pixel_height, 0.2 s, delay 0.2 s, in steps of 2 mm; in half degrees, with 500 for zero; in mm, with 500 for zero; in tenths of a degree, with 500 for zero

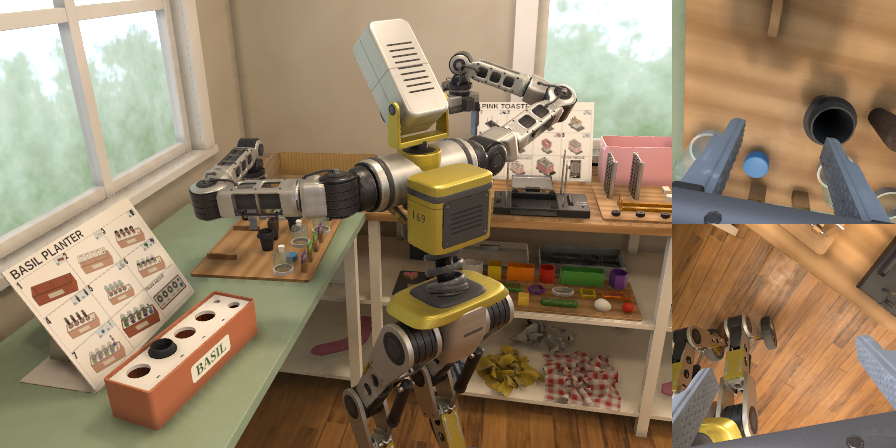R 343 466 1747, 0 100 0, 85 0 53, 110. L -257 638 1571, 0 100 0, 23 0 97, 61. Base. Camera 1583, -2 39 92, 100 6 0

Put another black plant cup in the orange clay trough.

R458134558 L263218465501498500500 B500500500
